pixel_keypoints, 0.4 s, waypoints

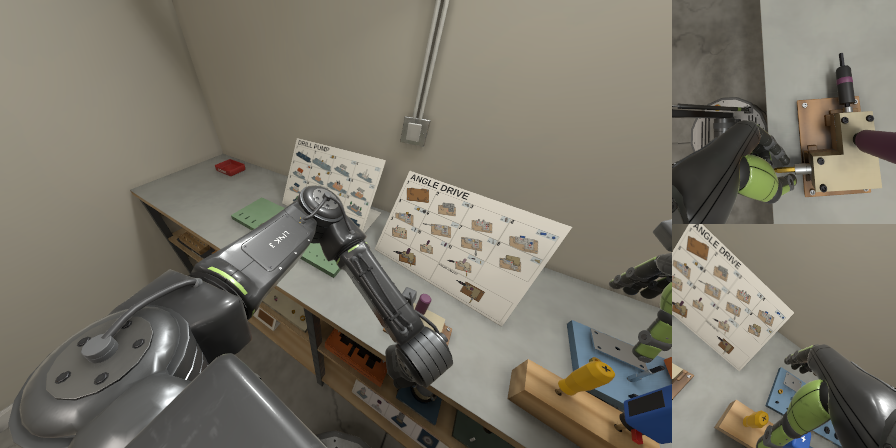R 408 124 308, 0 77 64, 58 -52 62, 96, tips 15 -12 123, 21 106 124, 4 106 125, -13 107 122, -28 104 102. L 195 315 523, 70 43 57, 71 -41 -57, 4, tips 14 -33 125, 16 -61 125, 7 -43 71, -10 -40 64, -22 -39 57. Base. Head 36 40. Camera 607, 0 -77 -64

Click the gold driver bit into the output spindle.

R877544500t500500500 L550698488587706481574706491t501500500i500500500m499500503r500500502l501500503 B500500500 E501500
